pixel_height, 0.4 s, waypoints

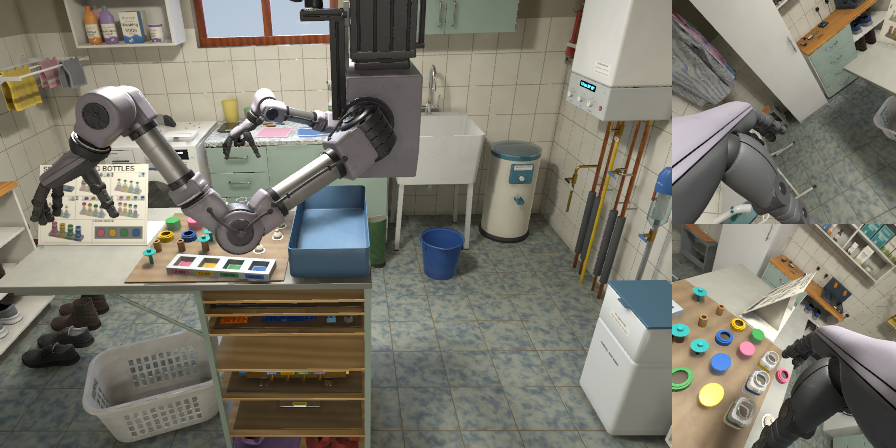R -368 571 1656, 0 100 0, -100 0 3, 96, tips 15 -12 123, 26 105 124, 5 106 125, -11 40 66, -27 37 60. L -496 379 794, 0 100 0, 100 0 -2, 96, tips 15 12 123, 26 -105 124, 5 -106 125, -16 -106 122, -40 -102 103. Base. Camera 851, -1 47 88, 100 3 0

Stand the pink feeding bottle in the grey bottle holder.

R246158258497515497493t500508501i499492501m500491500r500500500l500500500
